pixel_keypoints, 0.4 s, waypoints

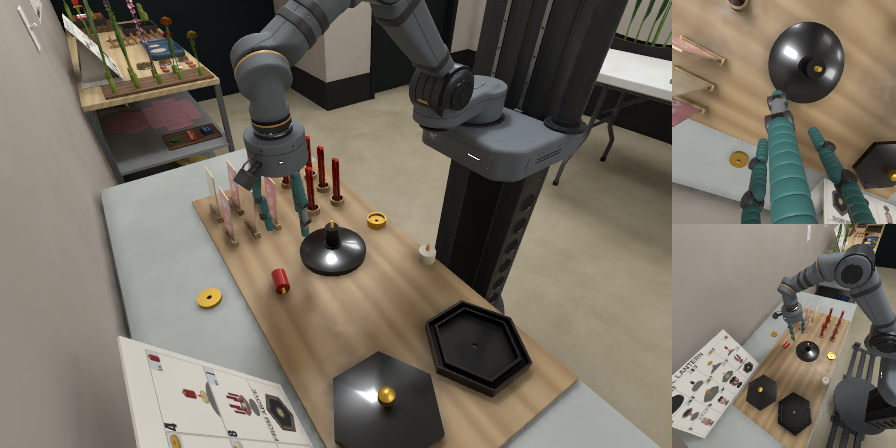R -90 -8 737, 6 72 69, 97 -21 14, 70. Base. Camera 594, -3 -77 -63

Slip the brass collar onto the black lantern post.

R420430473410522454444484505 B500501500
